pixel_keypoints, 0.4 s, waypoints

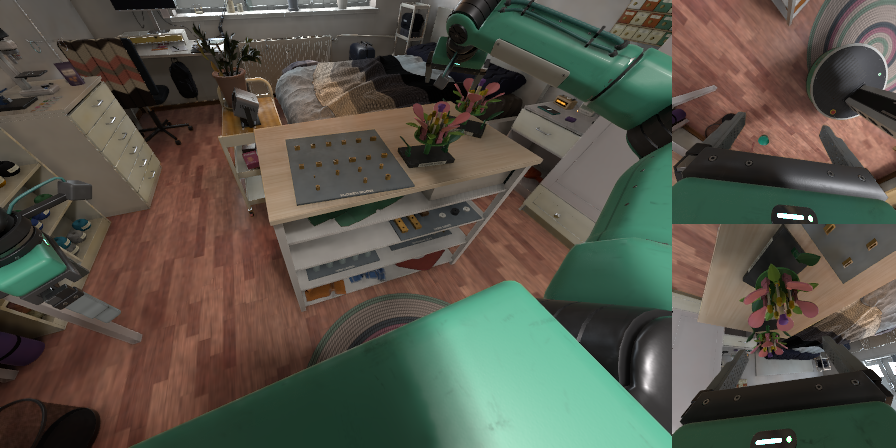R 317 -396 617, 29 -3 96, -91 -33 26, 110. L -393 108 359, -1 65 76, 82 44 -37, 110. Base. Camera 1349, 0 -65 -76

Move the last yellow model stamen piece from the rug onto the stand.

done
